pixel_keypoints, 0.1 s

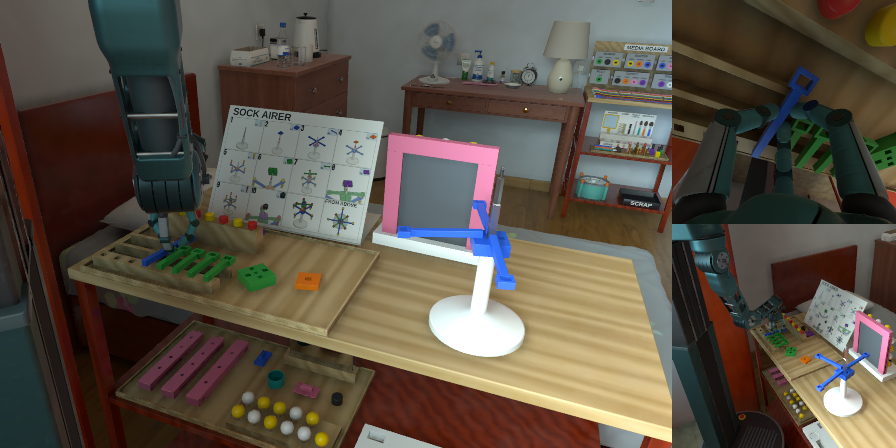R -351 44 1113, -1 89 47, 88 22 -41, 16, tips 0 -16 151, 15 8 151, -14 8 150. Base. Camera 1340, 3 -91 -42

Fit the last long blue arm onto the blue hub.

R330441491335517489343520495t500510495i487493494m511493494 B500500500
